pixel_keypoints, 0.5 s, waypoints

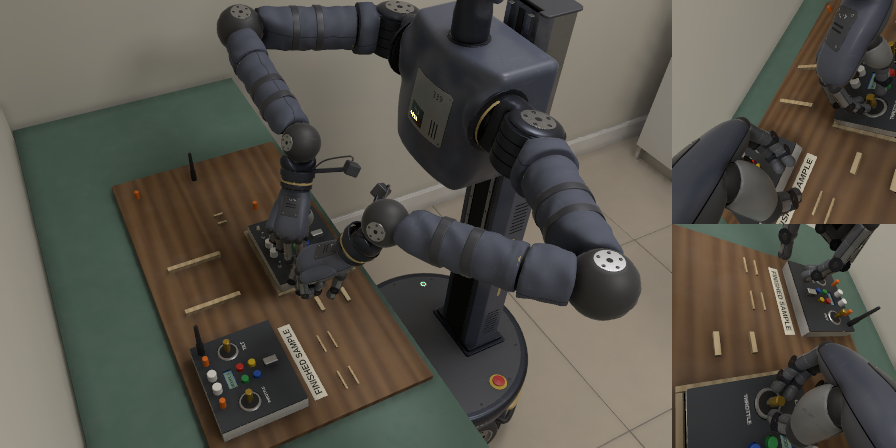R -70 54 1305, 3 62 78, -25 76 -60, 17, tips 15 31 124, 24 62 125, 6 62 125, -10 40 66, -21 39 59. L -28 115 1148, -1 72 69, 98 13 -12, 23, tips 15 -28 125, 23 -66 126, 7 -66 125, -10 -40 66, -22 -39 60. Base. Camera 1018, 1 -72 -69

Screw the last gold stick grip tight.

R470488496459529497469551501t500500500i500499500m500500500r500500500l501500500 L483525500493600500472595499t500500500i500499500m500499500r500500499l500500500 B500500500
